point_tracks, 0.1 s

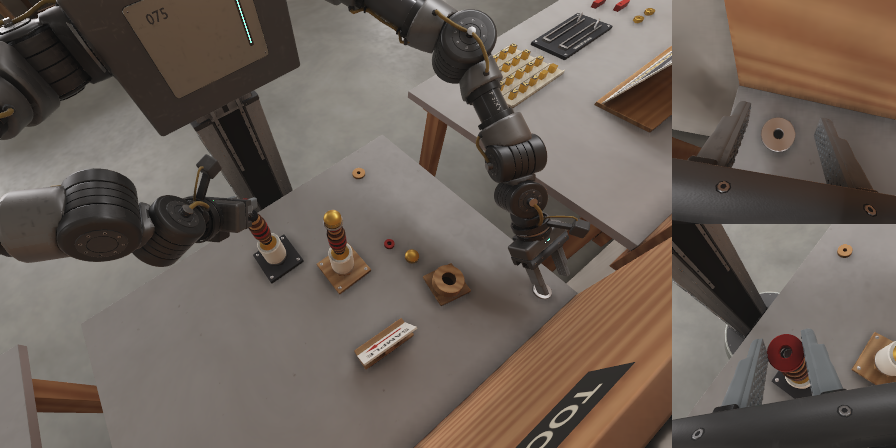R -183 -41 623, 20 -24 95, 98 8 -18, 31. L 463 119 685, 49 83 27, -80 55 -23, 59. Base. Camera 756, -11 -51 -85
0: (205.1, 215.7, 0.509)
1: (228.9, 201.2, 0.628)
2: (253.4, 203.0, 0.619)
10: (533.1, 232.5, 0.653)
11: (539.2, 289.5, 0.676)
12: (563.2, 267.8, 0.694)
base: (0.000, 0.000, 0.000)

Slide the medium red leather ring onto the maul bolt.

0: (206.6, 216.9, 0.514)
1: (237.3, 202.9, 0.630)
2: (246.8, 203.6, 0.626)
10: (533.1, 232.5, 0.653)
11: (539.2, 289.5, 0.676)
12: (563.1, 267.8, 0.694)
